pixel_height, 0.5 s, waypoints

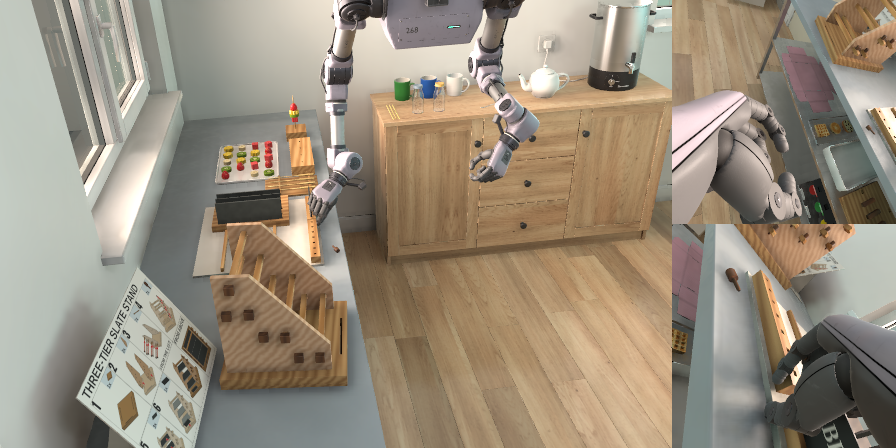R -118 1061 1873, -42 90 -13, -38 -30 -87, 10, tips 15 28 125, 22 61 125, 5 43 74, -11 40 66, -27 38 60. L 367 887 1813, -78 56 29, 5 -40 91, 11, tips 15 -28 108, 22 -65 109, 5 -44 74, -11 -40 66, -27 -38 59. Base. Camera 1083, -3 50 87, 100 6 0

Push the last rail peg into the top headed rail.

R318211052500501501502t500500500i501505501m500500500r500500500l500500499 L468173195500500500499t500500500i499501500m500500500r500500499l500500499 B500500500
